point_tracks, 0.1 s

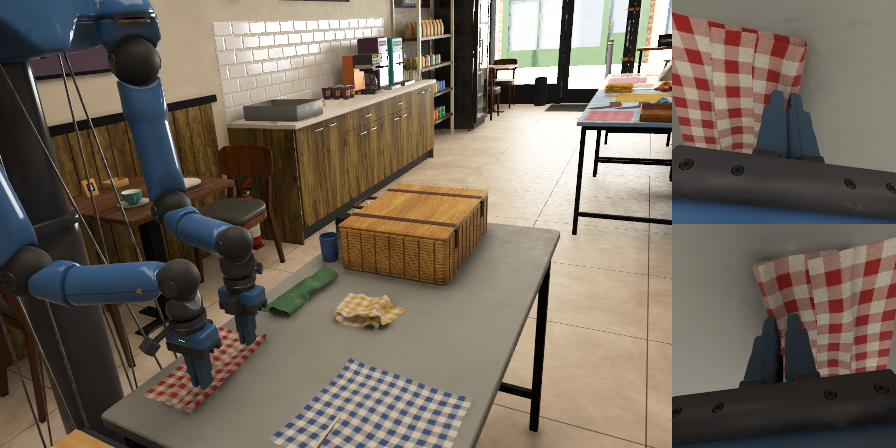R -264 307 1017, 9 92 37, -89 -9 45, 10. L -197 253 1150, 7 95 31, 89 8 -44, 5. Base. Camera 1451, -7 -94 -34
0: (189.2, 326.8, 0.972)
1: (207.0, 380.1, 1.010)
2: (195.4, 376.7, 1.024)
10: (240.2, 287.2, 1.113)
11: (251.3, 337.1, 1.145)
12: (242.2, 335.2, 1.156)
base: (0.000, 0.000, 0.000)

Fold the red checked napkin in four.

0: (188.0, 329.4, 0.966)
1: (203.2, 383.1, 1.004)
2: (195.1, 380.9, 1.013)
10: (241.8, 287.1, 1.117)
11: (252.8, 335.9, 1.152)
12: (245.4, 334.4, 1.161)
